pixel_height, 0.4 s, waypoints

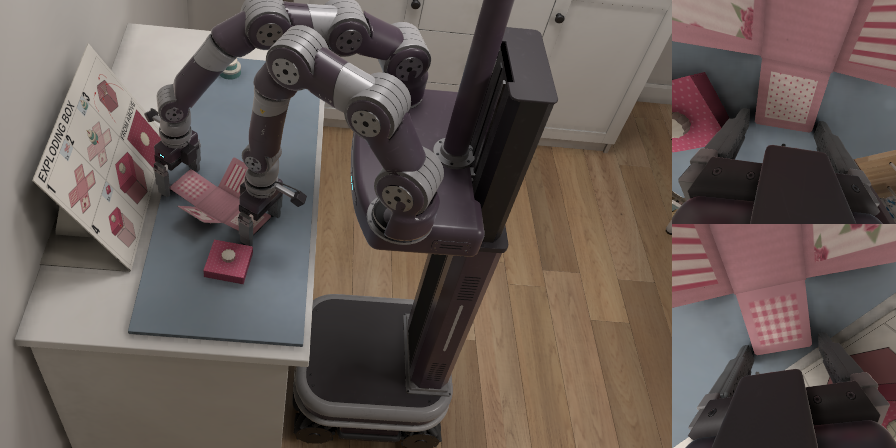R -247 1289 1215, -1 100 0, -55 -1 -83, 94. L -49 1290 1085, 1 100 0, 54 0 84, 94. Base. Camera 1315, 7 76 65, 100 -9 0

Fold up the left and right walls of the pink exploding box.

R179176027500500500500 L260224027500500499500 B500501500
